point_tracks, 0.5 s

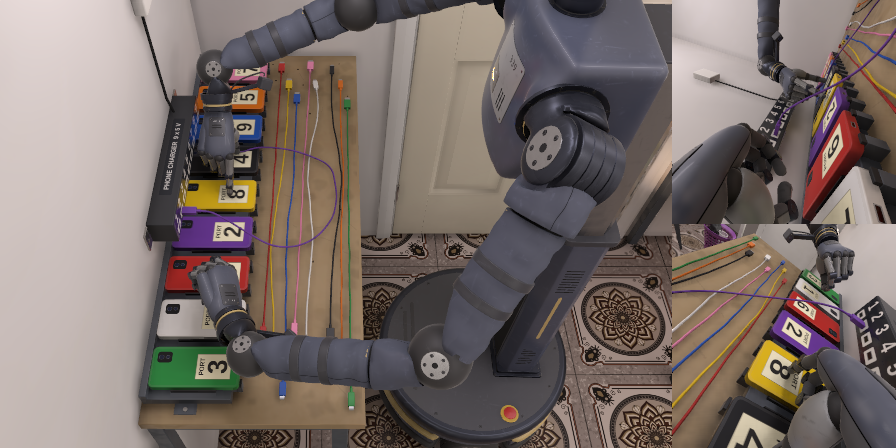R -224 -117 1421, 5 58 81, -3 81 -58, 70, tips 15 -11 123, 15 105 124, 7 44 74, -10 40 66, -21 39 59. L -247 110 1225, -63 1 78, -5 100 -5, 1, tips 17 -35 106, 18 -58 108, 6 -43 74, -10 -40 66, -21 -39 59. Base. Camera 1144, 0 -58 -82
0: (221.3, 130.4, 1.324)
1: (234.4, 153.2, 1.447)
2: (229.2, 185.1, 1.395)
3: (0.015, -0.011, 0.123)
4: (0.015, 0.105, 0.124)
5: (0.007, 0.044, 0.074)
6: (-0.010, 0.040, 0.066)
7: (-0.021, 0.039, 0.059)
10: (236.0, 285.7, 1.132)
11: (202.7, 287.1, 1.224)
12: (203.3, 276.1, 1.225)
13: (0.017, -0.035, 0.106)
14: (0.018, -0.058, 0.108)
15: (0.006, -0.043, 0.074)
16: (-0.010, -0.040, 0.066)
17: (-0.021, -0.039, 0.059)
base: (0.000, 0.000, 0.000)

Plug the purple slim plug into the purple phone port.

0: (220.6, 133.0, 1.319)
1: (233.9, 155.7, 1.442)
2: (228.6, 187.7, 1.390)
10: (236.1, 285.7, 1.131)
11: (202.8, 287.1, 1.224)
12: (203.4, 276.2, 1.225)
15: (0.006, -0.044, 0.074)
